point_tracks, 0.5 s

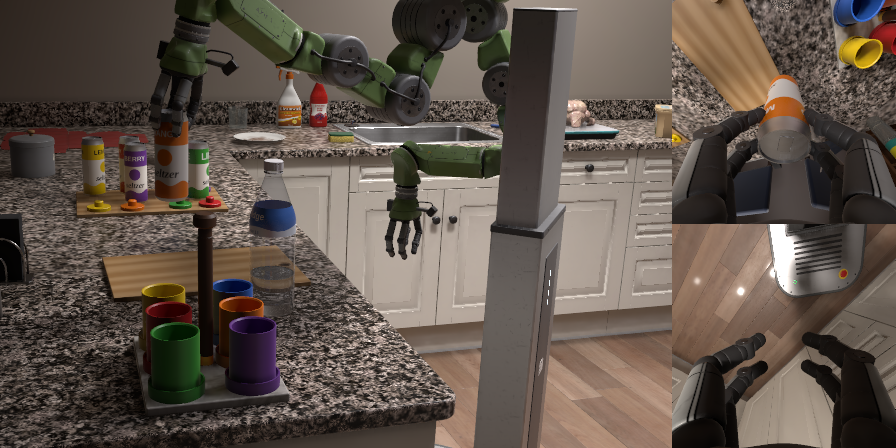R 180 72 2285, -3 96 27, -52 21 -83, 40, tips 18 -28 147, 18 28 146, -18 28 146, -18 -28 146. L -285 -174 1480, -26 92 28, -13 26 -96, 40, tips 19 28 146, 18 -27 146, -18 -28 146, -18 26 146. Base. Camera 1471, 3 -96 -26
0: (404.7, 206.5, 2.254)
1: (407.2, 247.1, 2.310)
2: (397.1, 252.4, 2.261)
3: (0.018, -0.028, 0.147)
4: (0.018, 0.028, 0.146)
5: (-0.018, 0.028, 0.146)
6: (-0.018, -0.028, 0.146)
10: (185.6, 55.3, 1.446)
11: (165.4, 125.3, 1.451)
12: (176.3, 120.3, 1.508)
13: (0.019, 0.028, 0.146)
14: (0.018, -0.027, 0.146)
15: (-0.018, -0.028, 0.146)
16: (-0.018, 0.026, 0.146)
base: (0.000, 0.000, 0.000)

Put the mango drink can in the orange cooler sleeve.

0: (404.6, 206.4, 2.253)
1: (407.1, 247.1, 2.310)
2: (397.0, 252.4, 2.260)
10: (211.0, 43.7, 1.339)
11: (191.1, 118.9, 1.348)
12: (196.5, 115.1, 1.391)
13: (0.019, 0.009, 0.140)
14: (0.020, -0.002, 0.137)
15: (-0.016, -0.002, 0.137)
16: (-0.016, 0.003, 0.138)
